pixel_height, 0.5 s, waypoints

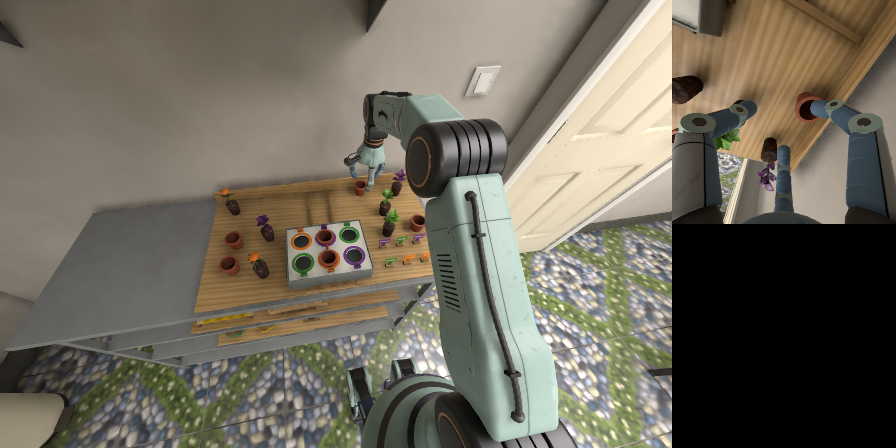R 108 532 613, -2 100 5, -4 -5 100, 70, tips 0 -43 146, 37 21 147, -37 21 146. Base. Camera 668, 0 79 61, 100 0 0

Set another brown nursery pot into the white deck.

R361178086503488499501t500500500i500500500m500500500 B500500500
